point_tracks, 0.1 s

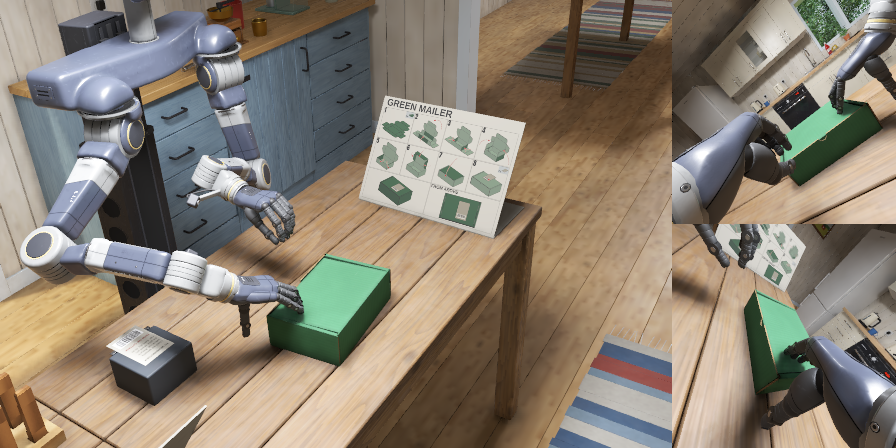R -135 192 1435, 24 78 57, 84 -46 27, 96, tips 15 -10 124, 21 104 125, 4 105 125, -13 105 122, -28 103 103. L -131 30 1589, 51 85 12, -64 29 72, 14, tips 16 -33 125, 21 -61 125, 4 -61 125, -12 -61 122, -28 -63 109. Base. Camera 959, -6 -86 -50
0: (250.8, 273.2, 1.366)
1: (244.3, 330.7, 1.419)
2: (293.4, 302.4, 1.451)
3: (0.015, -0.010, 0.124)
4: (0.021, 0.104, 0.125)
5: (0.004, 0.105, 0.125)
6: (-0.013, 0.105, 0.122)
7: (-0.028, 0.103, 0.103)
10: (249.7, 190.9, 1.575)
11: (273.2, 238.1, 1.601)
12: (281.8, 234.1, 1.577)
13: (0.016, -0.033, 0.125)
14: (0.021, -0.061, 0.125)
15: (0.004, -0.061, 0.125)
16: (-0.012, -0.061, 0.122)
17: (-0.028, -0.063, 0.109)
base: (0.000, 0.000, 0.000)

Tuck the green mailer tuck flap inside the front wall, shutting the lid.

0: (251.0, 269.6, 1.362)
1: (247.2, 325.8, 1.417)
2: (290.6, 301.1, 1.445)
3: (0.015, 0.002, 0.125)
4: (0.021, 0.094, 0.126)
5: (0.004, 0.094, 0.126)
6: (-0.013, 0.096, 0.122)
7: (-0.028, 0.095, 0.107)
10: (248.5, 187.8, 1.568)
11: (271.9, 235.7, 1.596)
12: (283.4, 229.5, 1.562)
13: (0.015, -0.024, 0.125)
14: (0.021, -0.070, 0.125)
15: (0.004, -0.070, 0.125)
16: (-0.012, -0.071, 0.122)
17: (-0.028, -0.073, 0.109)
